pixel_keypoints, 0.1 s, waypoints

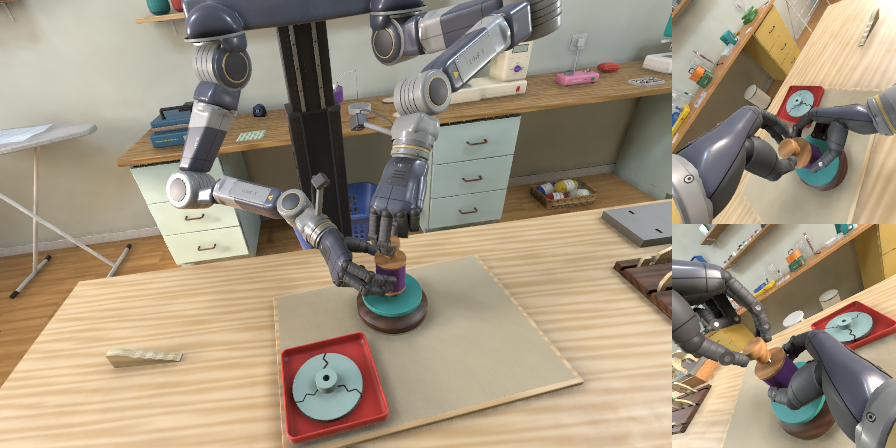R 95 85 631, 95 30 -2, -20 57 -79, 46, tips 16 16 124, 25 77 125, 6 77 125, -10 43 56, -22 41 51. L 92 27 591, 11 82 57, 47 -55 70, 25, tips 16 -26 124, 24 -66 125, 6 -67 125, -10 -42 56, -22 -41 51. Base. Camera 542, -11 -82 -57

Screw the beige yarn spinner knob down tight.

R488541501552557492550586512t500530492i498485497m500485496r500500500l500500500 L552428499560518482546528516t499484496i498509498m499508497r500499499l500499499 B500500500
